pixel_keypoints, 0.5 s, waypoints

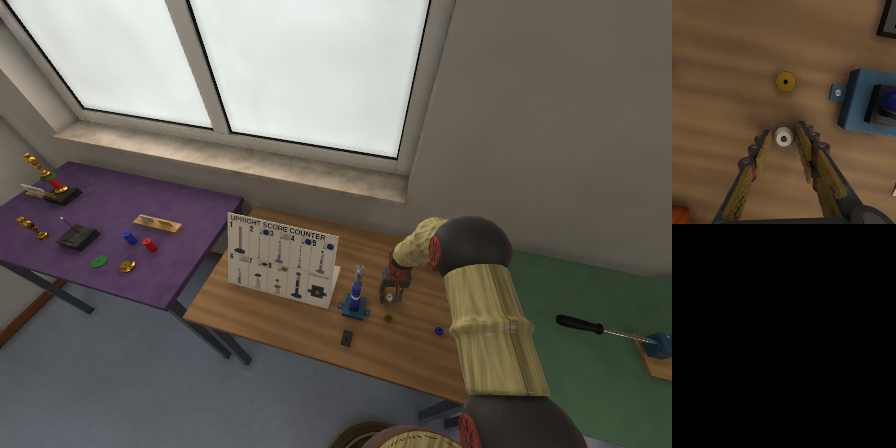R 205 278 1033, 0 64 77, -100 -6 5, 40. Camera 991, 0 -64 -77

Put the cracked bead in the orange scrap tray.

R559557322
